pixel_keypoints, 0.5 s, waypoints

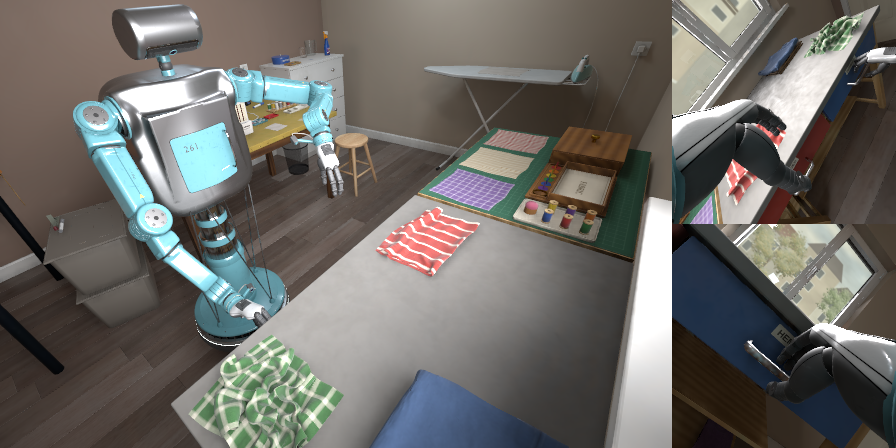R -184 320 918, 60 80 3, 50 -34 -80, 32, tips 15 24 124, 21 70 125, 4 70 125. L -19 -125 1060, 8 83 55, -42 -47 78, 81, tips 15 1 124, 21 -94 125, 4 -95 125. Base. Camera 1461, -7 -81 -58

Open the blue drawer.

R411614501434665496438663506t500506500i500493500m500495500 L490391500487433504501452496t500500500i500499500m500500500
